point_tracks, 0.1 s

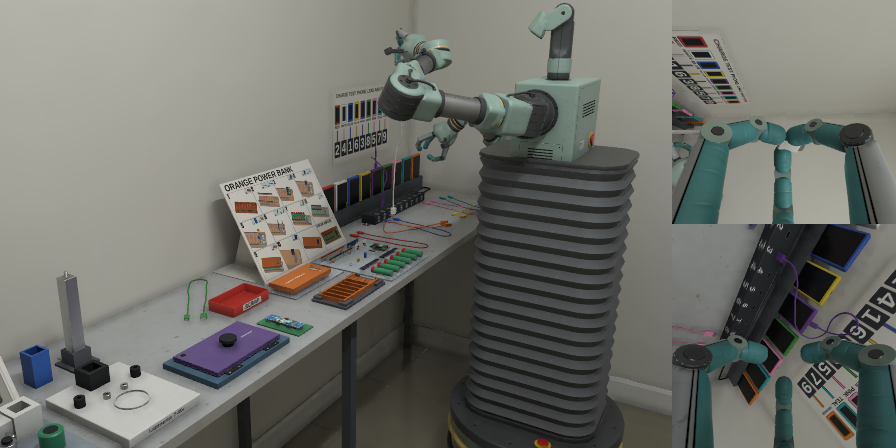R 318 -262 2373, -61 54 58, -58 -80 14, 36, tips 0 -26 133, 23 13 133, -23 13 133. L 199 -537 1981, -30 -34 89, -46 -77 -45, 9, tips 0 11 133, 10 -1 132, -13 -9 133. Base. Camera 679, 0 -96 -29
0: (446.0, 130.4, 2.304)
1: (427.2, 157.1, 2.370)
2: (417.9, 144.8, 2.377)
3: (0.000, -0.026, 0.133)
4: (0.023, 0.013, 0.133)
5: (-0.023, 0.013, 0.133)
10: (417.1, 50.0, 1.874)
11: (398.8, 41.7, 1.975)
12: (402.7, 50.1, 1.988)
13: (0.000, 0.011, 0.133)
14: (0.010, -0.001, 0.132)
15: (-0.013, -0.009, 0.133)
base: (0.000, 0.000, 0.000)

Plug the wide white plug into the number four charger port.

0: (446.0, 130.4, 2.304)
1: (427.2, 157.1, 2.369)
2: (417.9, 144.8, 2.377)
10: (417.1, 50.0, 1.874)
11: (399.4, 43.0, 1.977)
12: (402.1, 48.8, 1.986)
13: (0.000, 0.004, 0.127)
14: (0.000, 0.000, 0.125)
15: (0.000, 0.000, 0.125)
